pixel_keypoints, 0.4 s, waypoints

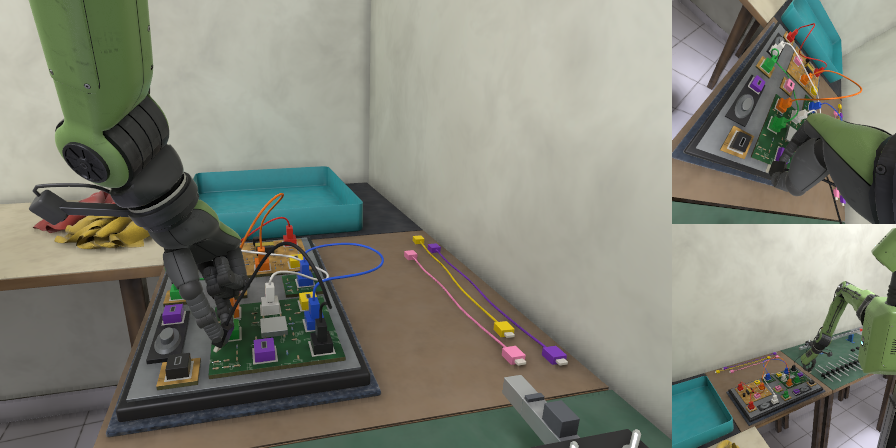R -124 108 484, 32 95 3, 12 -7 99, 7, tips 16 31 124, 16 61 125, 6 45 62, -10 43 56. Base. Camera 359, -1 -95 -32

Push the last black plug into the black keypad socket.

R309484494355637500360631486t501507498i501492498m500500500r500500500 B500500500
